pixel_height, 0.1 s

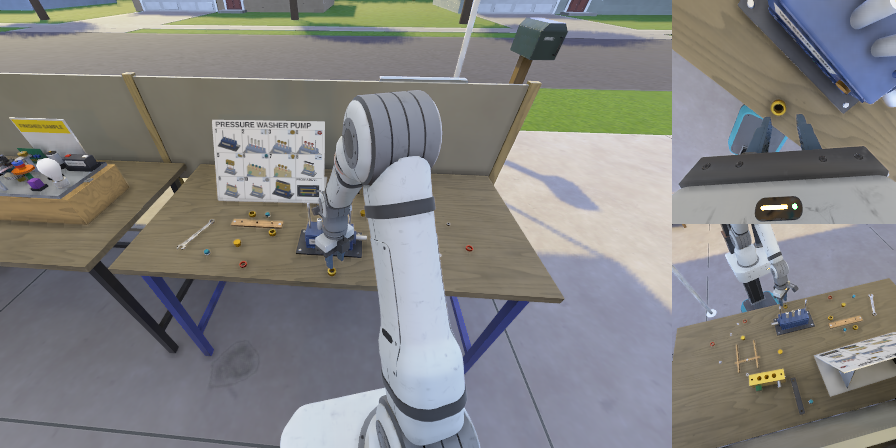R -2 642 537, 0 100 0, 73 0 68, 35. Base. Camera 703, 0 67 74, 100 0 0

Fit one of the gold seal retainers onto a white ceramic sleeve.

R333259063500480500500
